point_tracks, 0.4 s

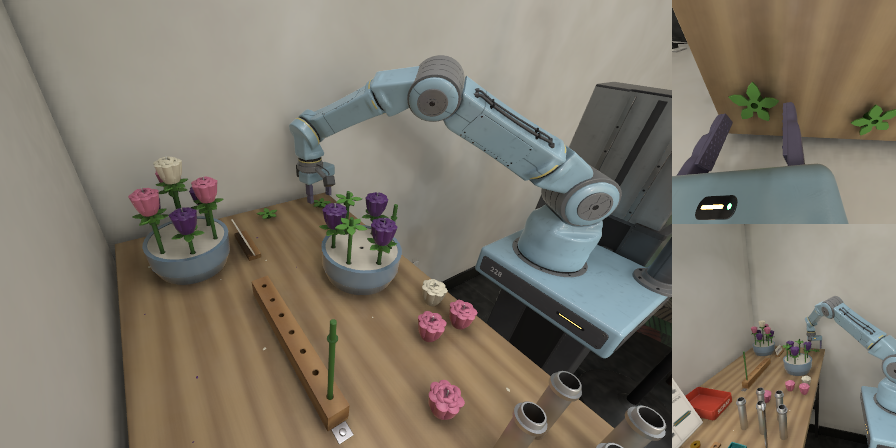R -69 -73 924, 0 86 51, -67 38 -63, 63. Base. Camera 482, 3 -84 -54
0: (309.0, 156.8, 0.863)
1: (321.0, 192.7, 0.950)
2: (300.0, 202.3, 0.898)
base: (0.000, 0.000, 0.000)

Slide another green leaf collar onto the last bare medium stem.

0: (309.5, 159.3, 0.867)
1: (321.5, 194.7, 0.955)
2: (300.5, 204.3, 0.902)
